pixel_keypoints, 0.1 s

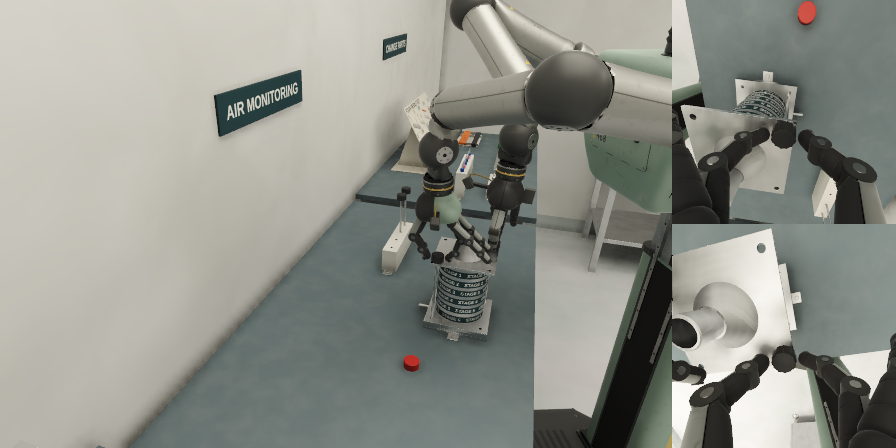R 359 35 1057, -7 91 40, 47 -33 82, 30, tips 0 -25 144, 23 102 129, 0 23 147, -23 103 129. L 218 63 1003, 9 88 46, -94 -7 33, 30, tips 0 24 145, 23 -103 129, 0 -23 147, -23 -101 130. Base. Camera 681, -1 -90 -43

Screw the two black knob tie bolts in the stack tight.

R668447500655527503659517497t500501500i500499501m500499500r500500500 L600467500590541499611544501t500498500i500500500m500501500r500499499
